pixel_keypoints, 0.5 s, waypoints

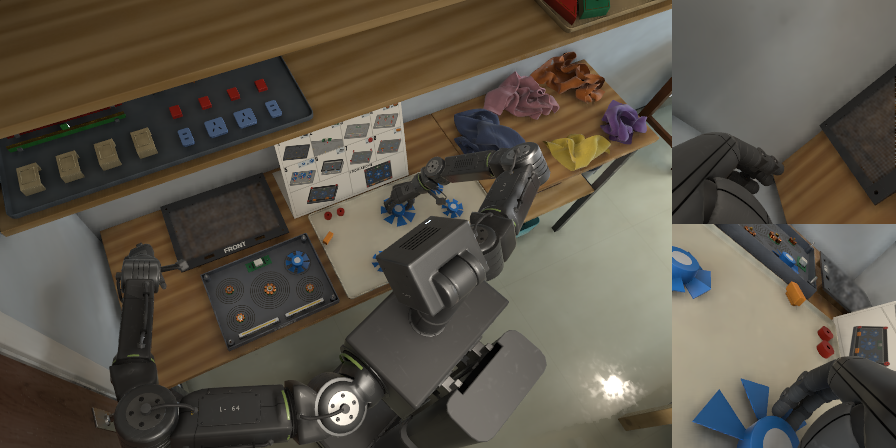R 202 -49 1553, -7 47 88, -98 13 -15, 43, tips 13 11 105, 20 67 106, 5 66 106, -8 34 55, -18 32 50. L -429 105 1147, -4 47 88, 50 78 -39, 81, tips 13 10 103, 18 -89 104, 3 -90 105, -11 -90 102, -24 -88 86. Base. Camera 1362, 4 -47 -88

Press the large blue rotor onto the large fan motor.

R568446500568474499555478501t499502500i499494499m500495499r500500500l500500500 L304532500 B500500500
